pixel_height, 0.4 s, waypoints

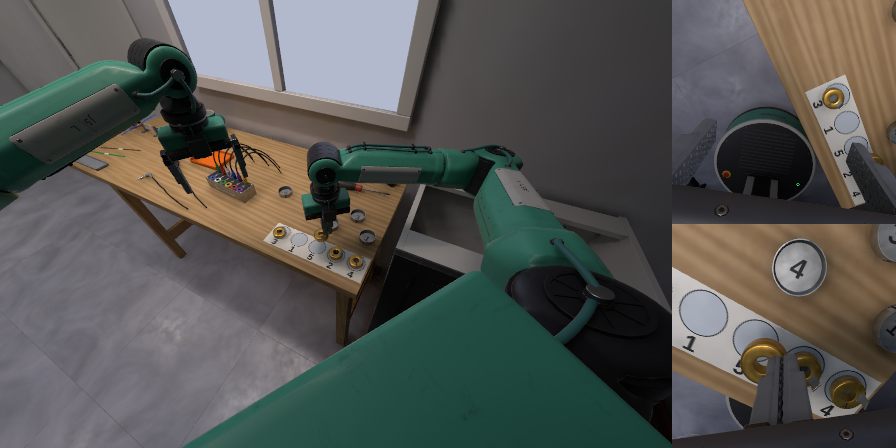R -24 480 406, 0 100 0, 97 0 25, 1. L -267 313 412, 0 100 0, 88 0 48, 110. Camera 555, 0 75 66, 100 0 0

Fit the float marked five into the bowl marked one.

R366222077500500500499 L216178241500500500500
